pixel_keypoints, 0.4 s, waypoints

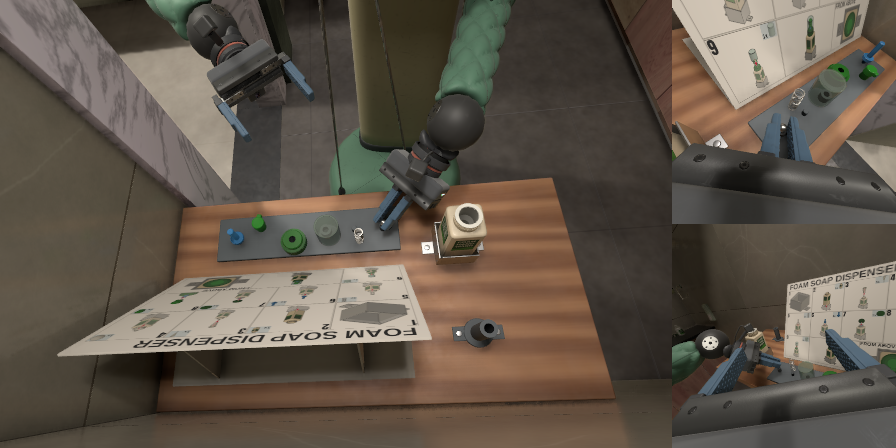R -94 -176 583, 58 76 -30, -81 57 -12, 110. L 90 -7 688, -49 74 46, -67 -66 35, 11. Camera 690, -12 -37 -92

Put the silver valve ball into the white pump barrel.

R402262500473300500405366500 L647362282592460297606474298
